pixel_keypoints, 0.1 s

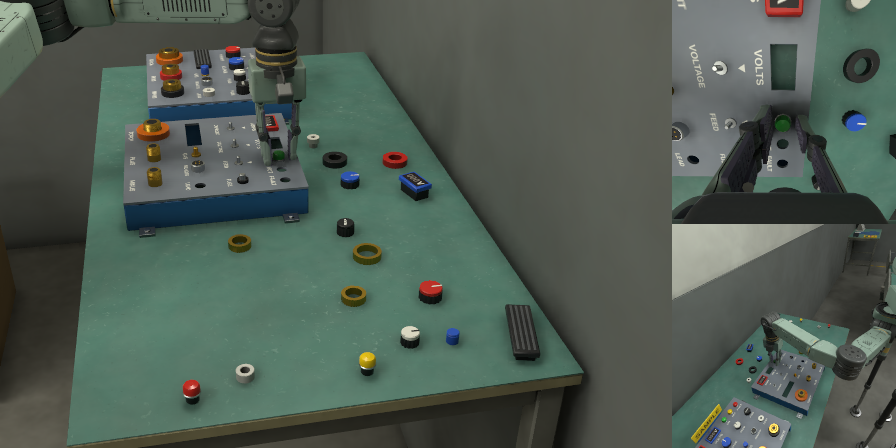R -93 -122 1338, -1 85 52, 98 -10 18, 29. Base. Camera 664, 1 -85 -52

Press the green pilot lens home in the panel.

R441285500437389502448387498 B500500500
